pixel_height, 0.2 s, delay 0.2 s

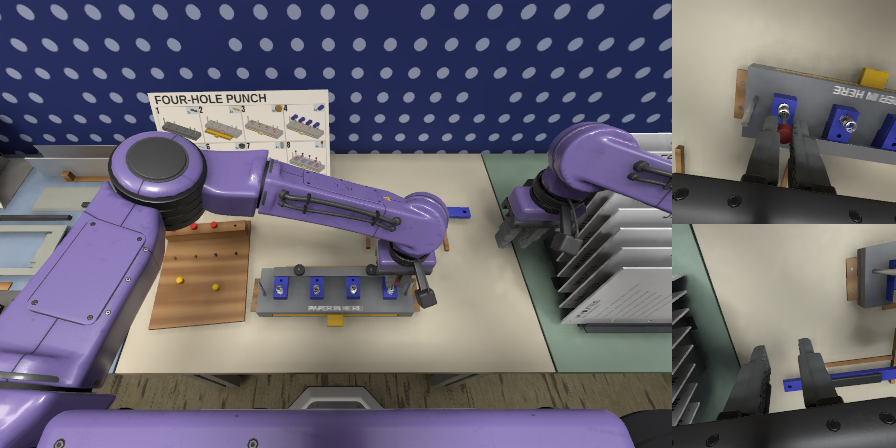R 323 501 290, 0 100 0, -100 0 0, 29. L 119 595 251, -1 100 0, -100 -1 0, 14. Base. Head 0 57. Camera 718, 0 84 54, 100 0 0

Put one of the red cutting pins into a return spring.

R512238217500500500501 L392284096501500500486 B500500500
